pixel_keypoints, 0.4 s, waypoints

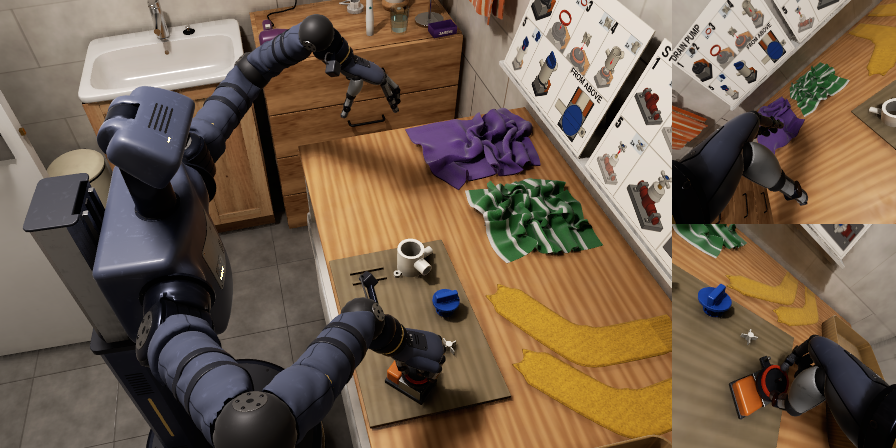R 159 269 1065, 7 69 72, 100 -9 -1, 22, tips 15 19 124, 15 68 125, 6 45 65, -10 42 57, -22 41 52. L 77 -261 1297, 6 69 72, -99 14 -5, 96, tips 15 12 123, 21 -106 124, 4 -106 125, -13 -107 122, -28 -104 102. Camera 1050, -6 -69 -72

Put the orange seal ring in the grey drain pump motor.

R586663505576716504590714504t501506500i501494499m500500500r500500501l500500500 L532259500
